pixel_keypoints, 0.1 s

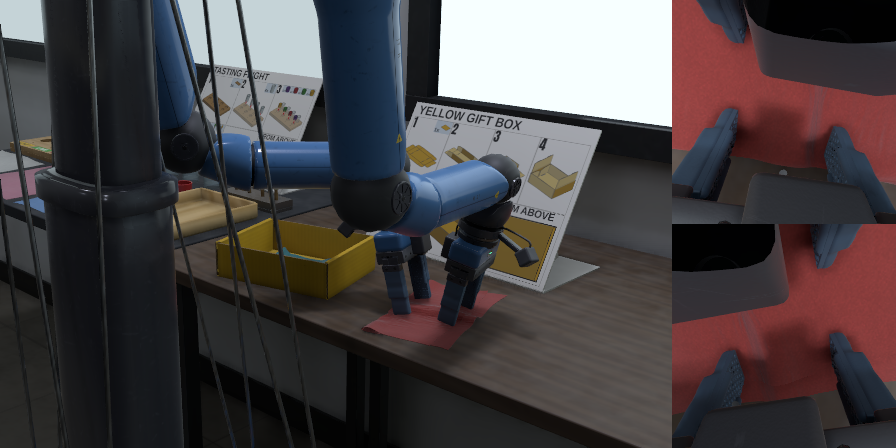R 194 133 1422, -20 90 39, 48 -25 84, 70. L 124 122 1456, 19 97 17, -49 25 -84, 70. Base. Camera 553, 1 -96 -29

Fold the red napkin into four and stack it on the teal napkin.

R639525500610639501629612498 L561506501564624502584600499 B500500500
